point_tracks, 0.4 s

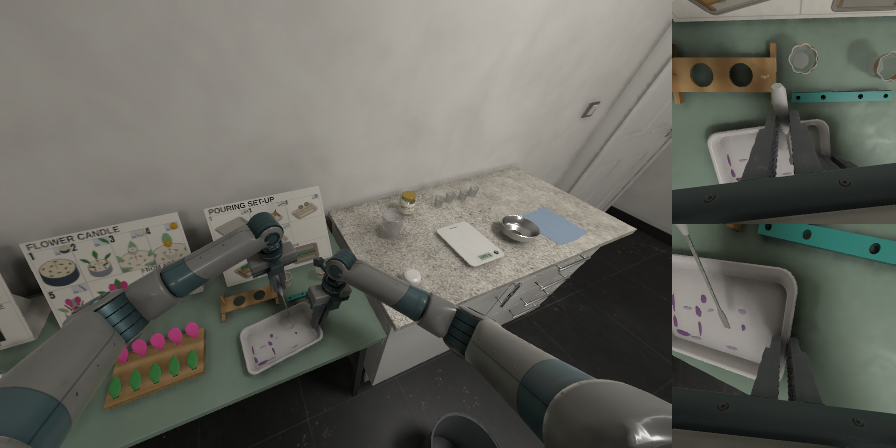R -64 320 789, -30 81 50, 83 -4 56, 9. L -183 200 782, -3 72 70, 88 -31 36, 15. Base. Head -6 41. Camera 1633, 0 -75 -66
0: (326.0, 297.3, 0.729)
1: (311.5, 322.7, 0.781)
2: (319.3, 320.3, 0.797)
10: (272.6, 262.5, 0.698)
11: (283.3, 282.8, 0.788)
12: (272.8, 287.2, 0.775)
base: (0.000, 0.000, 0.000)
head: (-0.100, 0.720)

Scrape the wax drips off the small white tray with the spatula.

0: (325.9, 297.4, 0.729)
1: (312.7, 322.4, 0.783)
2: (318.1, 320.8, 0.794)
10: (273.4, 265.2, 0.705)
11: (281.7, 285.5, 0.793)
12: (275.8, 288.0, 0.786)
